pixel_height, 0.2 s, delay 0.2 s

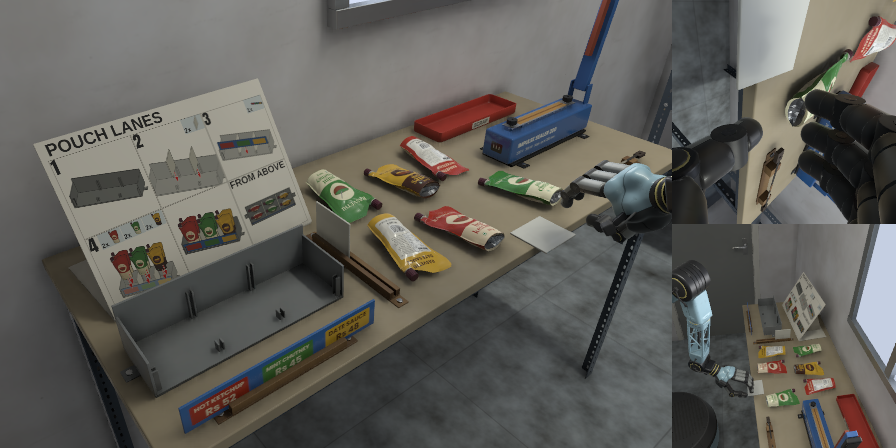R 484 575 909, -25 59 77, -51 -76 41, 33, tips 0 -31 176, 30 26 178, 0 25 178, -30 25 178. Base. Camera 642, 0 56 83, 100 0 0

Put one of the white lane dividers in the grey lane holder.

R596218050504481538495t500505500i500498500m500498500r500498500 B500500500
